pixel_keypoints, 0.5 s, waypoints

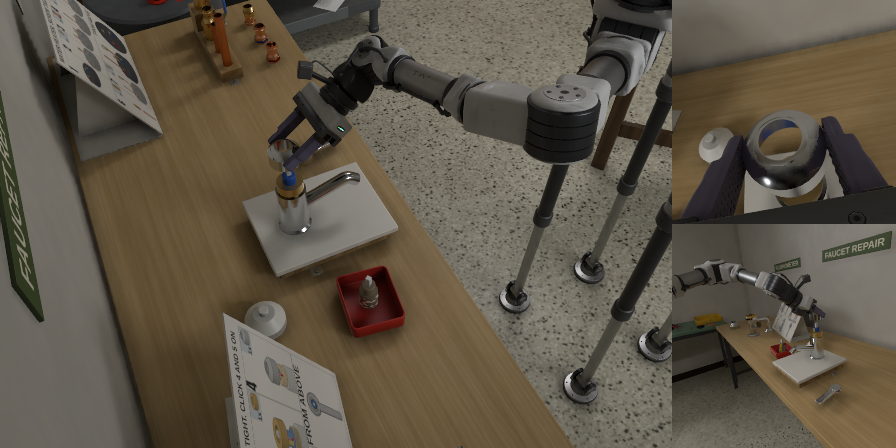R -93 -128 1176, -71 66 24, -45 -69 57, 57. Base. Camera 1068, -4 -63 -78

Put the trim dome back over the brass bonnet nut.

R496325504456414507441379502 B500500500
